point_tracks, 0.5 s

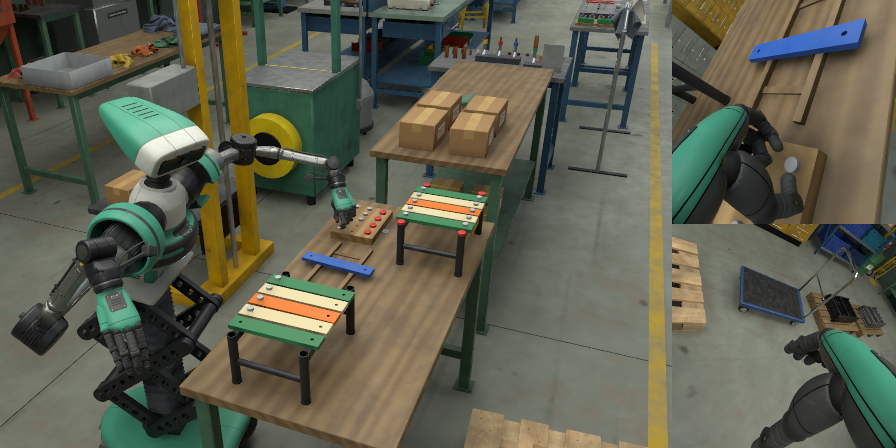R -418 261 1355, 2 87 49, 52 41 -75, 96, tips 15 -12 123, 21 106 124, 4 106 125, -13 107 122, -28 104 102. L 15 7 2356, 2 88 48, -34 -44 83, 15, tips 17 -26 107, 17 -68 108, 6 -44 74, -10 -40 66, -21 -39 59. Base. Camera 1179, -2 -88 -48
0: (123.6, 301.5, 1.297)
1: (126.1, 333.7, 1.399)
2: (142.2, 364.5, 1.311)
3: (0.015, -0.012, 0.123)
4: (0.021, 0.106, 0.124)
5: (0.004, 0.106, 0.125)
6: (-0.013, 0.107, 0.122)
7: (-0.028, 0.104, 0.102)
10: (338.6, 195.1, 2.298)
11: (337.5, 222.8, 2.370)
12: (340.8, 227.2, 2.341)
13: (0.017, -0.026, 0.107)
14: (0.017, -0.068, 0.108)
15: (0.006, -0.044, 0.074)
16: (-0.010, -0.040, 0.066)
17: (-0.021, -0.039, 0.059)
base: (0.000, 0.000, 0.000)

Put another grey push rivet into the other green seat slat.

0: (123.7, 301.6, 1.297)
1: (126.2, 333.7, 1.399)
2: (142.2, 364.5, 1.311)
10: (338.7, 199.7, 2.305)
11: (337.9, 227.4, 2.375)
12: (340.8, 231.2, 2.350)
13: (0.017, -0.030, 0.107)
14: (0.017, -0.064, 0.108)
17: (-0.021, -0.039, 0.060)
